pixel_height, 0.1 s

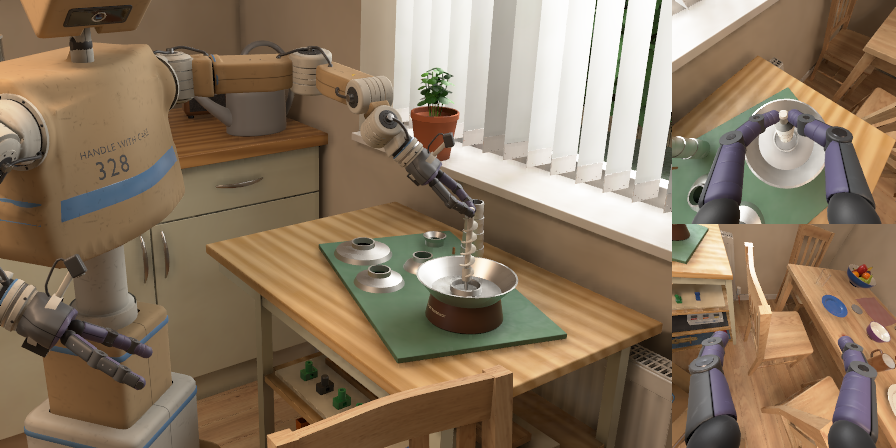R -243 515 846, 86 50 1, 17 -28 -94, 126, tips 0 -74 146, 0 74 147. L 264 524 1446, 74 64 -20, -27 0 -96, 7, tips 0 12 145, 0 -12 146. Base. Camera 776, 0 36 93, 100 -1 0

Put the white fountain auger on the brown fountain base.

R137363261500500500500 L468211246500500500493t500491496i500514494 B500500500
